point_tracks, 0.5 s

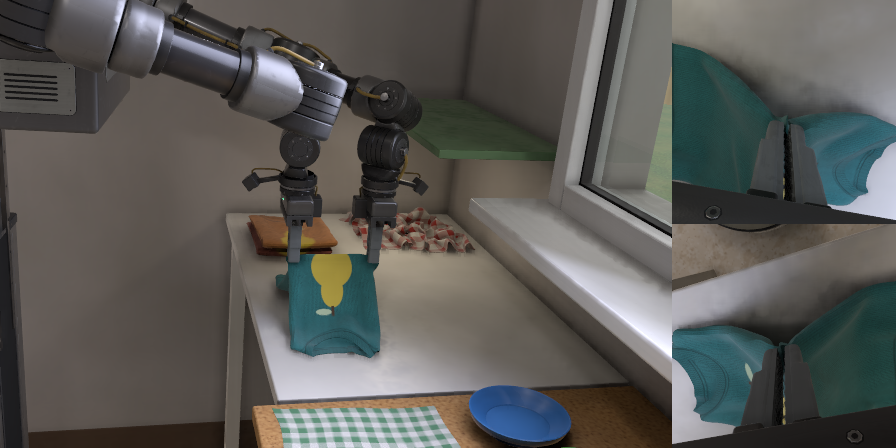R -79 56 1434, -7 94 32, -17 -33 93, 4. L 70 59 1463, -7 95 31, 17 32 -93, 4. Base. Camera 1386, 8 -94 -32
0: (296.2, 191.0, 1.396)
1: (293.3, 255.7, 1.423)
2: (291.7, 250.9, 1.446)
10: (377.7, 193.1, 1.426)
11: (373.2, 256.4, 1.452)
12: (370.6, 252.0, 1.474)
base: (0.000, 0.000, 0.000)

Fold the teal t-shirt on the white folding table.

0: (302.2, 167.2, 1.353)
1: (301.6, 235.2, 1.374)
2: (296.7, 231.1, 1.397)
10: (380.1, 164.7, 1.413)
11: (378.1, 229.9, 1.433)
12: (372.2, 226.2, 1.456)
